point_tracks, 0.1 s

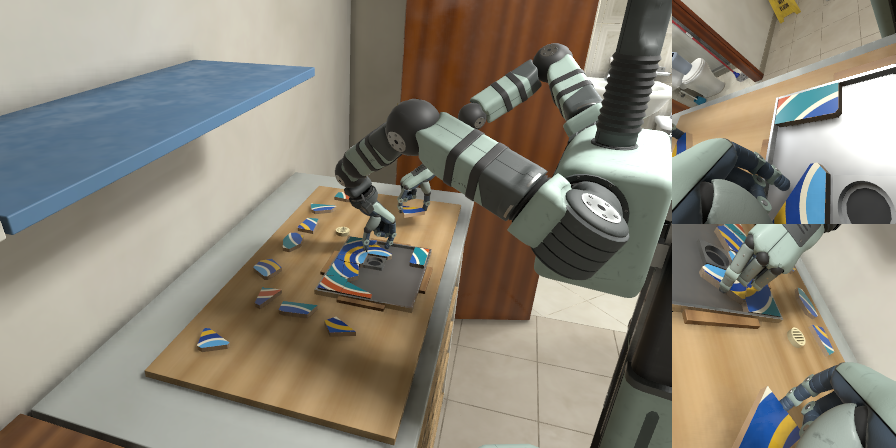R 202 -42 1340, 0 89 46, -99 8 -15, 34, tips 12 7 105, 13 71 105, 6 37 54, -8 34 49. L 98 51 1203, -15 93 33, -87 4 -49, 30, tips 12 -10 105, 12 -69 105, 5 -36 58, -8 -35 50. Base. Camera 639, 0 -89 -46
0: (414.9, 164.1, 1.285)
1: (421.6, 206.3, 1.344)
2: (401.8, 207.8, 1.336)
3: (0.012, 0.007, 0.105)
4: (0.013, 0.071, 0.105)
5: (0.006, 0.037, 0.054)
6: (-0.008, 0.034, 0.049)
10: (385.3, 196.3, 1.163)
11: (367.3, 245.1, 1.190)
12: (385.0, 243.9, 1.215)
13: (0.012, -0.010, 0.105)
14: (0.012, -0.069, 0.105)
15: (0.005, -0.036, 0.058)
16: (-0.008, -0.035, 0.050)
base: (0.000, 0.000, 0.000)

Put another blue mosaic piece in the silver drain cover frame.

0: (413.2, 162.5, 1.266)
1: (416.3, 204.7, 1.328)
2: (403.5, 207.5, 1.313)
3: (0.014, 0.023, 0.103)
4: (0.014, 0.056, 0.104)
5: (0.006, 0.037, 0.053)
6: (-0.008, 0.034, 0.048)
10: (384.9, 192.0, 1.157)
11: (366.9, 241.3, 1.184)
12: (384.8, 240.0, 1.209)
13: (0.013, -0.009, 0.105)
15: (0.005, -0.036, 0.061)
16: (-0.008, -0.034, 0.054)
